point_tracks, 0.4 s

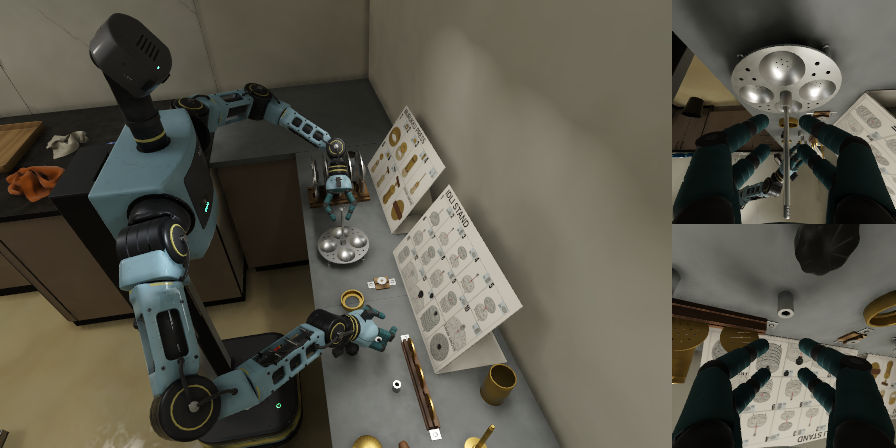R 119 266 957, 63 21 74, -54 -57 62, 30, tips 19 -23 131, 19 23 131, -19 23 131, -19 -23 131. L 15 -25 1225, 7 100 -3, 100 -7 0, 31, tips 18 23 131, 19 -24 131, -19 -23 131, -19 23 131. Base. Camera 945, -5 -72 -69
0: (353.5, 327.0, 0.868)
1: (387.7, 334.4, 0.942)
2: (375.6, 320.0, 0.973)
3: (0.019, -0.023, 0.131)
4: (0.019, 0.023, 0.131)
5: (-0.019, 0.023, 0.131)
6: (-0.019, -0.023, 0.131)
10: (337.3, 179.0, 1.228)
11: (347.4, 214.9, 1.224)
12: (332.0, 215.9, 1.225)
13: (0.018, 0.023, 0.131)
14: (0.019, -0.024, 0.131)
15: (-0.019, -0.023, 0.131)
16: (-0.019, 0.023, 0.131)
base: (0.000, 0.000, 0.000)

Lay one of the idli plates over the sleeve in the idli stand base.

0: (353.4, 327.1, 0.868)
1: (387.7, 334.5, 0.942)
2: (375.5, 320.0, 0.973)
4: (0.019, 0.023, 0.132)
5: (-0.019, 0.023, 0.132)
6: (-0.019, -0.023, 0.132)
10: (328.6, 145.6, 1.186)
11: (338.3, 183.1, 1.191)
12: (322.5, 183.9, 1.191)
14: (0.019, -0.023, 0.131)
